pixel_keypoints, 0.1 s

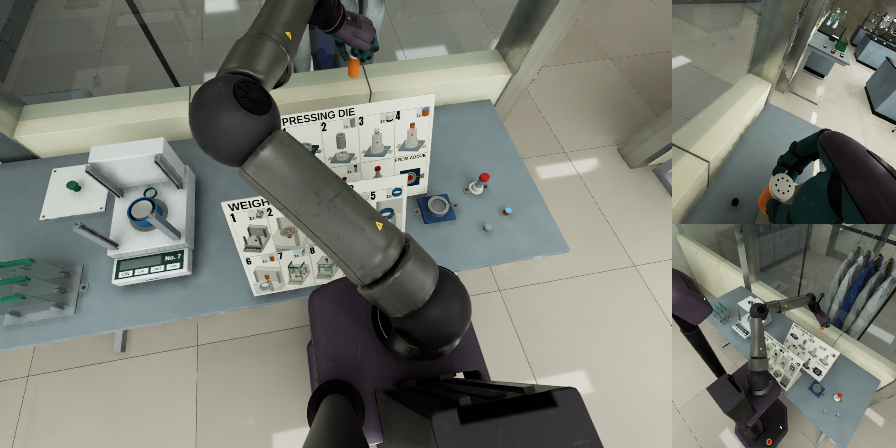R 43 -408 739, -2 17 98, 99 -16 5, 22, tips 16 29 124, 24 66 125, 6 66 125, -10 43 56, -22 42 51. Base. Camera 846, 0 -42 -91

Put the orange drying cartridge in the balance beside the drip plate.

R521184500511248500522246499t501510497i499495499m500495499r500500500l501500500 B489557499
